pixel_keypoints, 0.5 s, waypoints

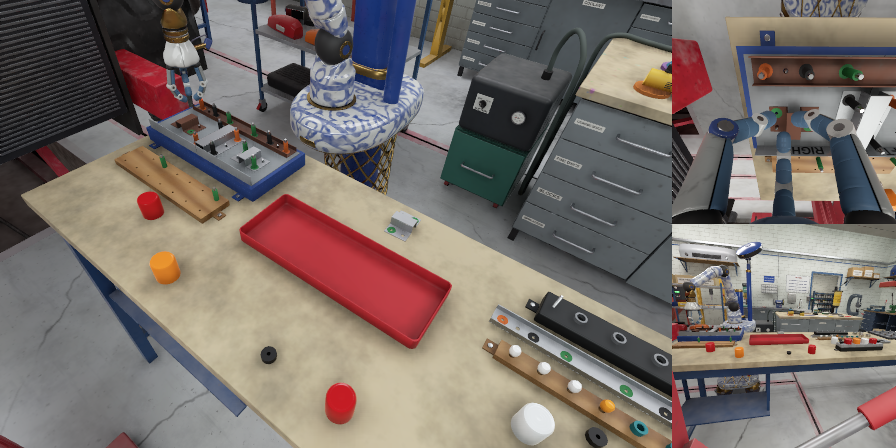R -409 -362 1076, -6 70 71, 39 67 -63, 21, tips 0 -19 146, 16 9 146, -16 9 147. Base. Camera 611, 5 -70 -71

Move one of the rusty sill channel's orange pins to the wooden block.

R353233544362293538363300544t500499500i500500500m500500500 B500500500
